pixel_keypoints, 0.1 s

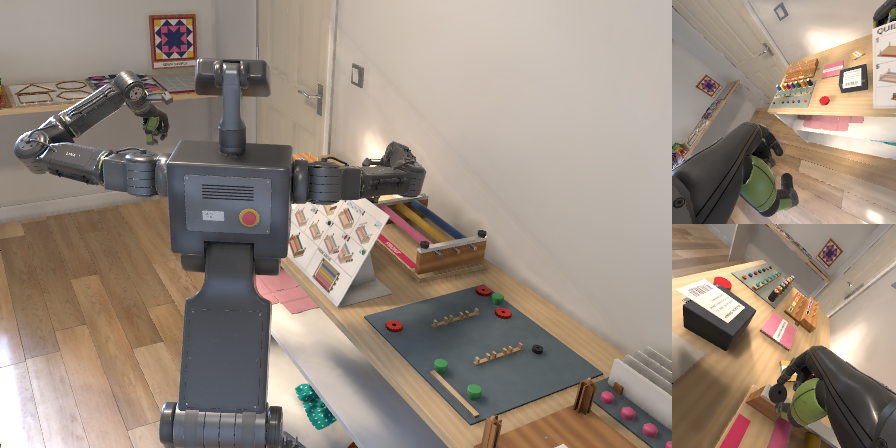R 120 -90 2307, -6 90 44, -49 -41 77, 11, tips 7 27 124, 19 62 125, 6 44 72, -10 41 64, -21 40 58. L -524 -237 1981, -5 90 44, -26 41 -87, 16, tips 17 -26 107, 17 -69 108, 6 -44 74, -10 -40 66, -22 -39 60. Base. Camera 1857, 6 -90 -44

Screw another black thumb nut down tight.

R537411500535461502532458498t508503500i497498499m500500500r500500499l500500500 L320320500319383498327375502t500500500i500500500m500500500r500501500l501500500 B500500500
